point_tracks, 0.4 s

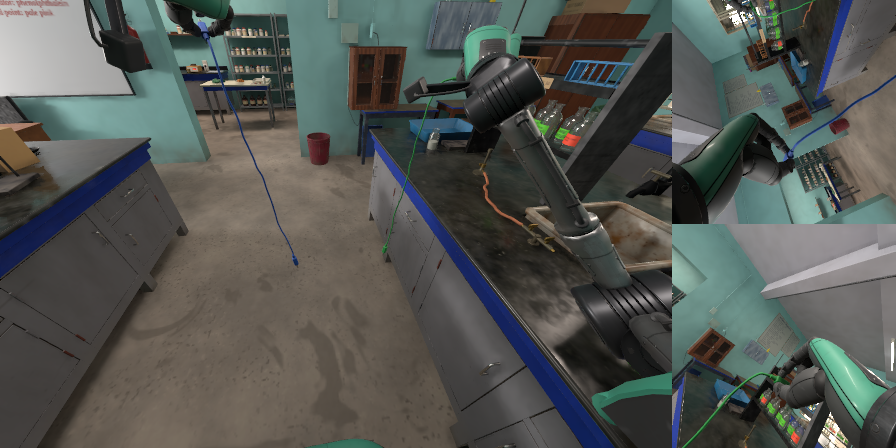R 249 -289 438, 27 -17 95, 10 -97 -21, 0, tips 15 36 124, 16 57 125, 7 45 63, -11 43 56, -22 42 51. L -207 -306 352, -44 -26 86, -88 29 -36, 1, tips 15 -35 124, 16 -58 125, 7 -45 64, -10 -42 57, -22 -42 52. Base. Head -8 38. Camera 559, 0 -77 -63
0: (484.2, 37.6, 0.324)
1: (461.2, 80.9, 0.440)
2: (463.4, 69.3, 0.436)
3: (0.015, 0.036, 0.124)
4: (0.016, 0.057, 0.125)
5: (0.007, 0.045, 0.063)
6: (-0.011, 0.043, 0.056)
7: (-0.022, 0.042, 0.051)
10: (196.2, -24.3, 0.248)
11: (195.8, 28.1, 0.348)
12: (210.8, 28.4, 0.355)
13: (0.015, -0.035, 0.124)
14: (0.016, -0.058, 0.125)
15: (0.007, -0.045, 0.064)
16: (-0.010, -0.042, 0.057)
17: (-0.022, -0.042, 0.052)
base: (0.000, 0.000, 0.000)
head: (-0.139, 0.662)

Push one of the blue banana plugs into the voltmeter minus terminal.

0: (483.2, 38.0, 0.326)
1: (460.6, 81.1, 0.441)
2: (462.8, 69.5, 0.437)
3: (0.017, 0.051, 0.119)
4: (0.018, 0.042, 0.119)
6: (-0.010, 0.043, 0.056)
7: (-0.021, 0.041, 0.052)
10: (196.5, -23.3, 0.250)
11: (196.6, 28.7, 0.349)
12: (210.5, 29.0, 0.357)
13: (0.016, -0.042, 0.122)
14: (0.017, -0.051, 0.123)
15: (0.007, -0.045, 0.063)
17: (-0.021, -0.041, 0.051)
base: (0.053, 0.000, -0.001)
